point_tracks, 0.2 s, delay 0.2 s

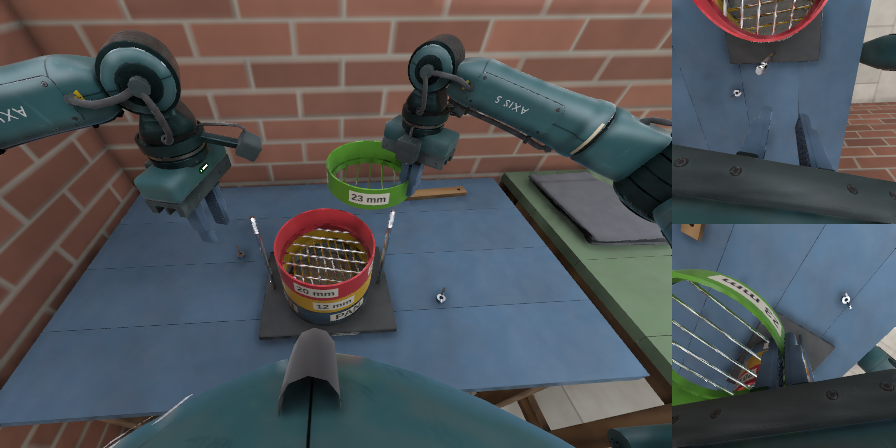R 138 -70 505, 1 70 71, 75 46 -47, 4. L -185 2 401, 0 70 72, -20 70 -68, 28. Base. Head -4 46. Camera 531, 0 -70 -72
0: (420.8, 126.2, 0.420)
1: (401.4, 184.2, 0.511)
2: (412.5, 189.2, 0.500)
10: (180.4, 154.7, 0.315)
11: (204.8, 236.3, 0.384)
12: (221.2, 213.8, 0.417)
base: (0.000, 0.000, 0.000)
head: (-0.070, 0.801)

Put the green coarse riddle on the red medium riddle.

0: (388.3, 110.4, 0.355)
1: (373.0, 179.9, 0.446)
2: (383.0, 184.8, 0.437)
10: (180.5, 155.3, 0.315)
11: (204.7, 236.6, 0.384)
12: (221.1, 214.2, 0.417)
head: (-0.068, 0.801)
